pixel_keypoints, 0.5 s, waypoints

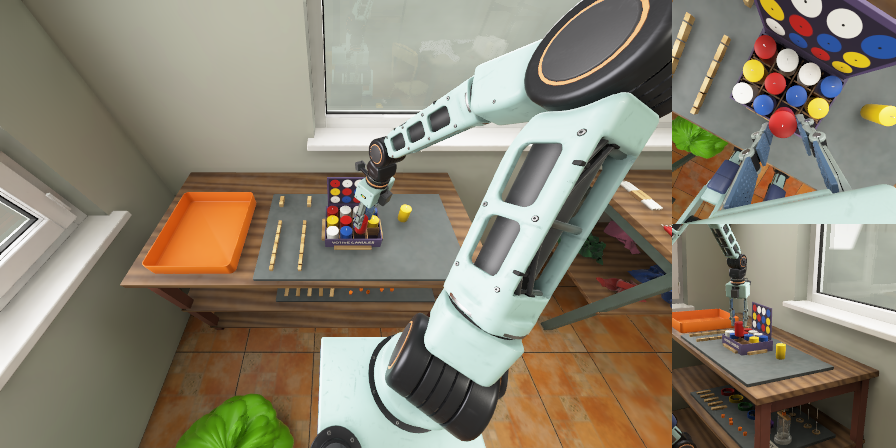R 93 -18 755, -10 55 83, 71 -55 44, 43. Base. Head 0 52. Camera 736, 0 -62 -78

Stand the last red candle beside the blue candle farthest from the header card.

R535461515521500516531488510
